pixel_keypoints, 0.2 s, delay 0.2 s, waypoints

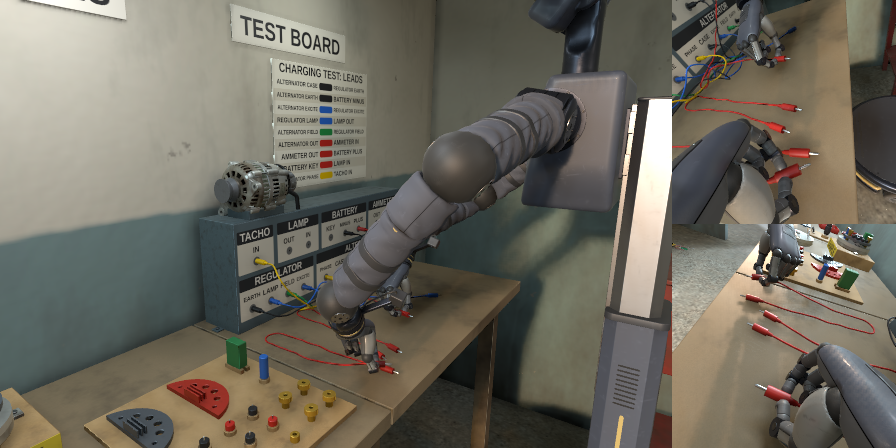R 169 238 1131, 21 98 -4, -76 14 -64, 0, tips 18 36 106, 19 58 108, 7 45 63, -10 42 56, -22 41 51. L 79 291 886, 28 95 18, -8 21 -98, 1, tips 18 -35 106, 19 -57 108, 7 -45 63, -10 -42 56, -22 -41 51. Base. Camera 496, 0 -98 -21

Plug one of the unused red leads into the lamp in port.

R555553515566620509563622516t501511494i502488493m500500500r500500500l501499502 L519614513536696517535691511t501489494i502512494m500500500r500500500l501501500
